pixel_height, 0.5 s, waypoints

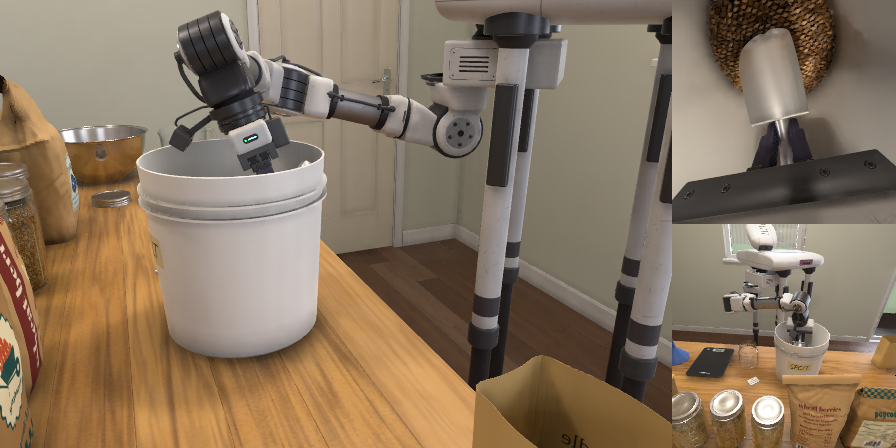R -76 229 718, 35 94 -1, -19 8 98, 17. Camera 387, 0 33 94, 100 1 0

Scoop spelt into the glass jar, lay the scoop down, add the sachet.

R275237117495501518483
